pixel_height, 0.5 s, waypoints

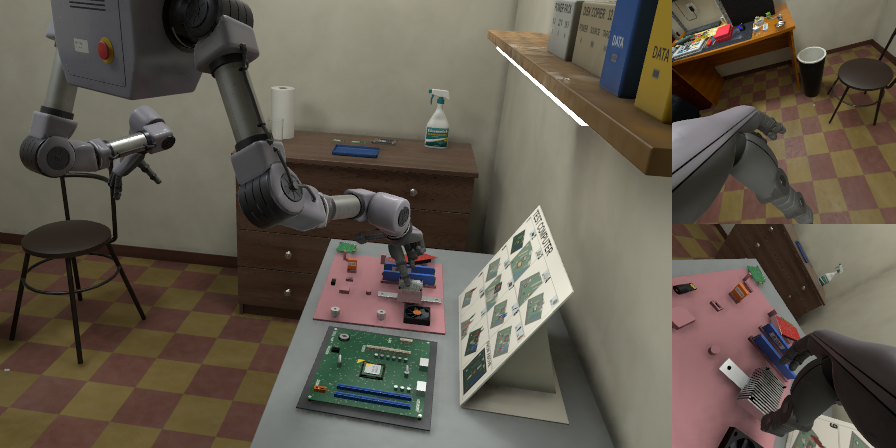R 199 634 1263, 33 94 -5, 14 0 99, 73, tips 15 3 125, 24 91 126, 5 90 125, -11 40 66, -27 38 60. L -558 574 1641, 22 92 32, 95 -27 13, 96, tips 15 12 123, 26 -105 124, 5 -106 125, -16 -106 122, -40 -102 103. Base. Camera 713, 2 38 93, 100 -4 0

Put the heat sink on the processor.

R408286038501501499501t500500500i500500500m500500500r500500500l500501500 L137185139
